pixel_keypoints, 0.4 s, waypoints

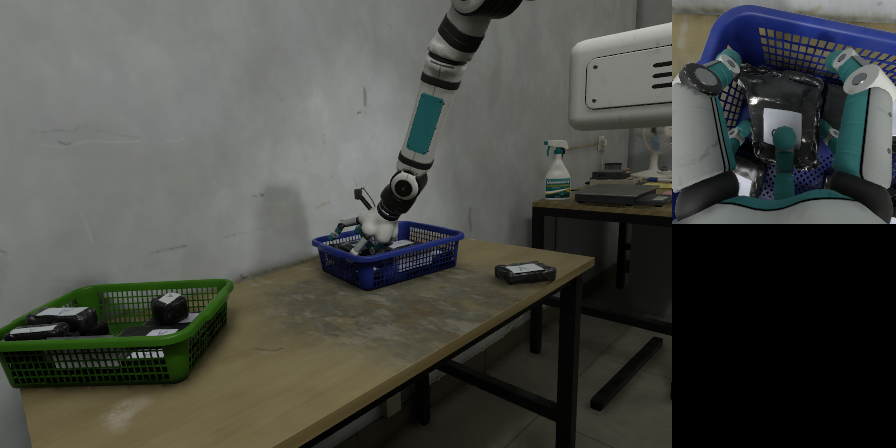R 63 72 1127, -40 66 63, 88 48 6, 84, tips 0 -81 146, 76 -25 146, 29 38 148, 13 -17 93, -46 -17 148. Camera 356, -7 -98 -20

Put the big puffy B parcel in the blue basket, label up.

R544497502509529503538553502t500501500i501500500m494494499r500500501l509505498
